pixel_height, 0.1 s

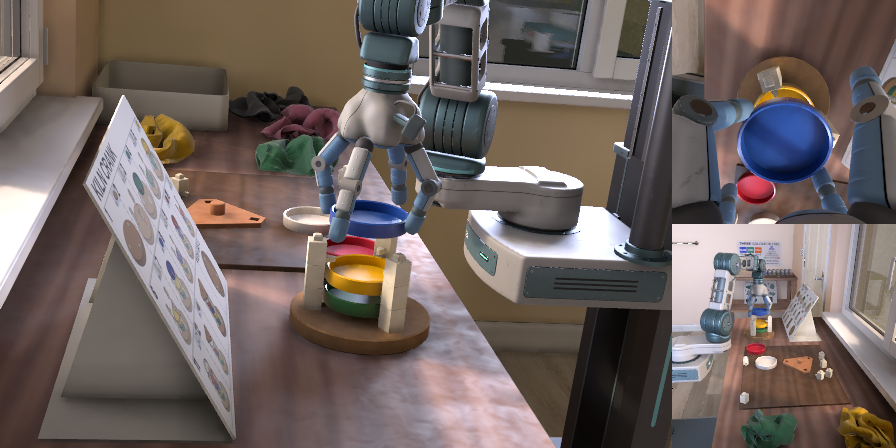R 78 351 1149, 0 100 0, -90 0 43, 96, tips 0 -56 157, 99 0 155, 0 59 157, -98 0 156. Camera 509, 3 31 95, 100 -9 0

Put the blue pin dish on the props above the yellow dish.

R370214155500500500485t500509499i500500500m500486498r500500501
